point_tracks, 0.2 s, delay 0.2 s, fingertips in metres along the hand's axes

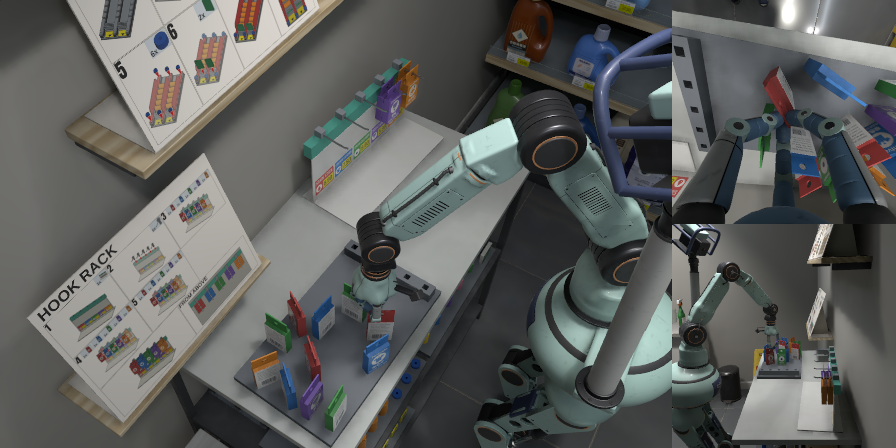R 78 181 1399, 1 62 79, -82 45 -35, 2, tips 0 -8 146, 9 5 147, -8 4 146. Base. Camera 2184, 0 -62 -79
0: (374.2, 277.0, 1.305)
1: (376.2, 305.7, 1.403)
2: (367.8, 310.9, 1.395)
3 thumb: (0.000, -0.008, 0.146)
4 index: (0.009, 0.005, 0.147)
5 middle: (-0.008, 0.004, 0.146)
base: (0.000, 0.000, 0.000)

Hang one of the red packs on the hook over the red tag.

0: (374.9, 271.4, 1.290)
1: (384.2, 296.2, 1.395)
2: (360.7, 310.8, 1.374)
3 thumb: (0.000, 0.021, 0.123)
4 index: (-0.029, -0.017, 0.108)
5 middle: (0.028, -0.016, 0.110)
